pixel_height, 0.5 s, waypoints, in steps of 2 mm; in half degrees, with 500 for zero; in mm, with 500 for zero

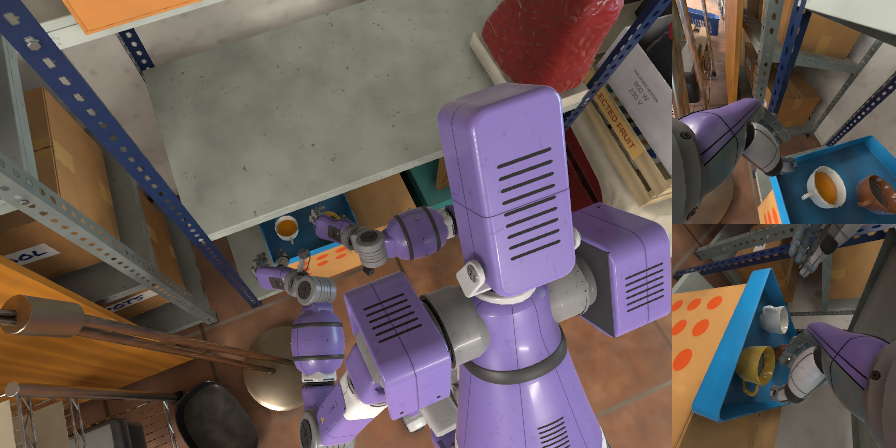R -27 1181 480, 4 69 73, -100 0 5, 40, tips 15 19 124, 21 74 125, 4 74 125, -13 73 122. L -183 1159 366, -11 68 73, 96 -12 25, 28, tips 15 -25 125, 21 -68 125, 4 -68 125, -12 -69 122. Camera 1702, -1 93 36, 100 1 0

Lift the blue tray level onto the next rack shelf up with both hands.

R345203259498464499491t500509499i500494499m500497499r500498500 L266250263503500501499t500500500i500501500m500500500
